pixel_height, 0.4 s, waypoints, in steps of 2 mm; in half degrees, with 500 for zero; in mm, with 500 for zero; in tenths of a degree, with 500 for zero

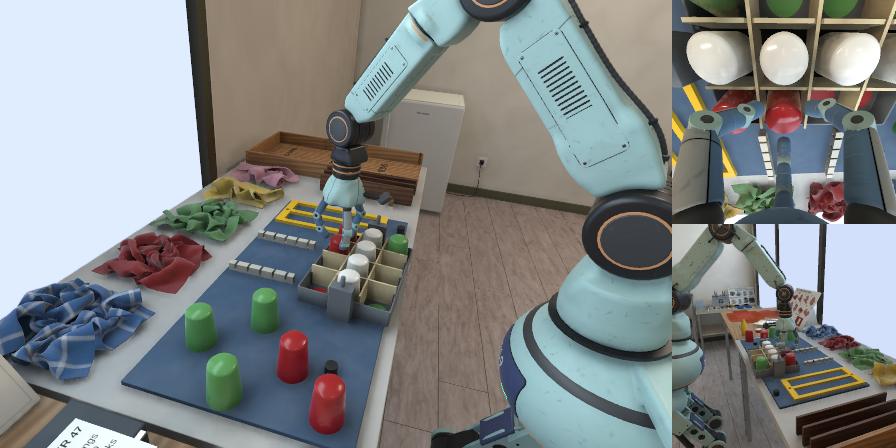R 44 442 769, 0 100 0, -75 0 -66, 51, tips 0 -33 146, 29 17 146, -29 17 146. Base. Camera 1331, 4 47 88, 100 -8 0

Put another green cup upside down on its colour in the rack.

R330230461500512500501t500499501i500500500m499501501 B500500500
